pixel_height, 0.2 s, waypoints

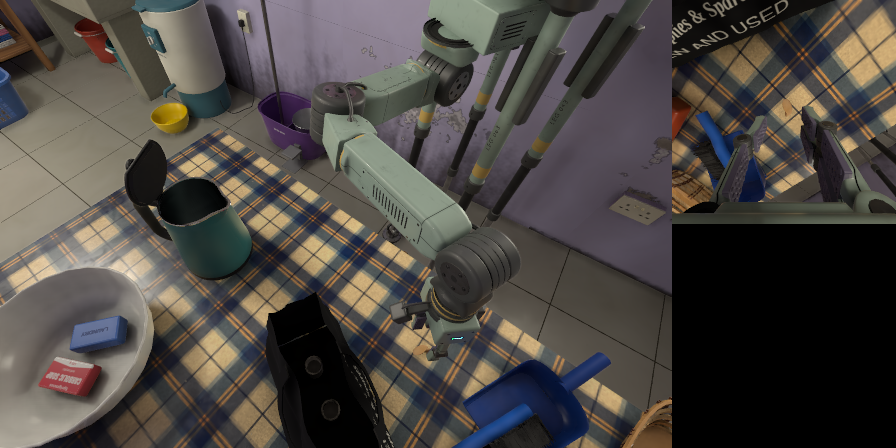R 164 578 156, 1 100 -7, -10 7 99, 44. Camera 675, 0 82 57, 100 0 0

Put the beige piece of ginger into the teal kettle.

R427341073506503501500
